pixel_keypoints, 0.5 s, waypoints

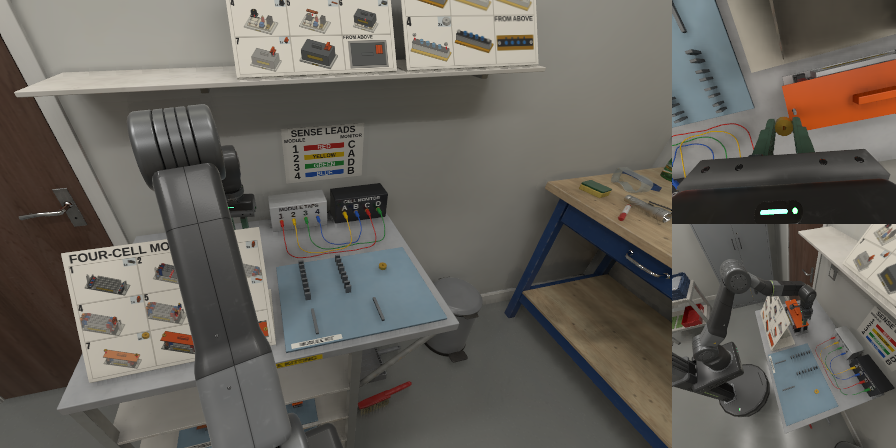R -276 29 899, 0 81 58, -100 5 -6, 24. Base. Camera 711, 0 -81 -58

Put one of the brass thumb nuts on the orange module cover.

R388459494400513494393513495 B500500500
